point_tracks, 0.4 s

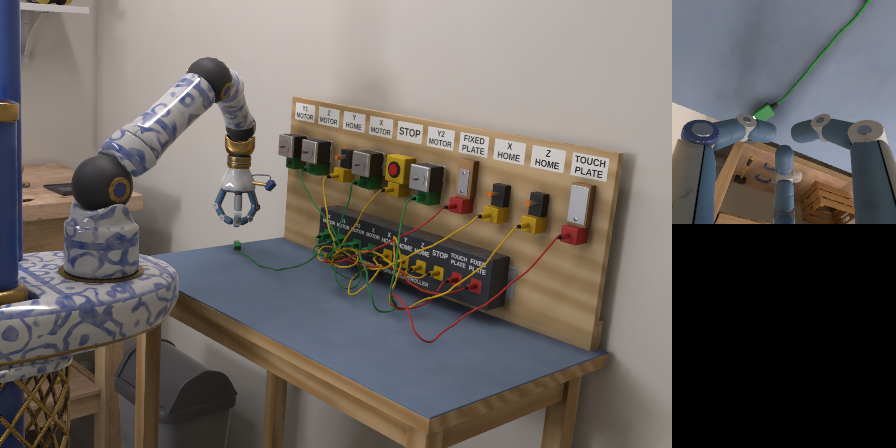R -253 3 2168, -7 97 22, -77 9 -63, 17, tips 0 -17 133, 14 8 133, -14 9 132. Base. Camera 582, 7 -97 -23
0: (237.3, 177.5, 2.142)
1: (241.2, 223.5, 2.180)
2: (228.8, 224.8, 2.157)
3: (0.000, -0.017, 0.133)
4: (0.014, 0.008, 0.133)
5: (-0.014, 0.009, 0.132)
base: (0.000, 0.000, 0.000)

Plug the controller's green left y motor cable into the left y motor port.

0: (238.7, 188.2, 2.148)
1: (241.8, 233.6, 2.189)
2: (230.9, 235.5, 2.161)
